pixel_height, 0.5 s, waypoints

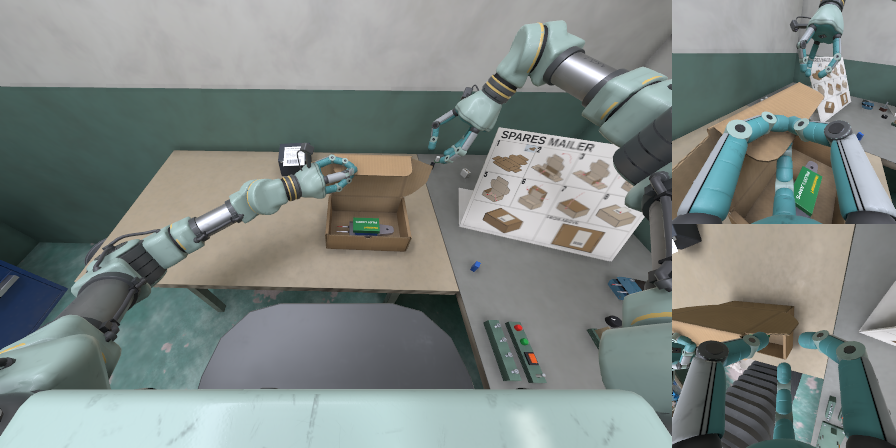R 277 362 517, -37 93 1, 78 32 -54, 40, tips 0 -28 146, 24 14 146, -24 14 146. L 40 389 478, 89 4 46, 39 -58 -72, 0, tips 0 10 143, 7 3 141, -7 -3 143. Base. Head 0 52. Camera 603, 0 79 61, 100 0 0

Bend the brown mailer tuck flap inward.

R441151241500500500501i500500500m500500500 L351159246465500503503t500503501i502499500m499499500 B500500500
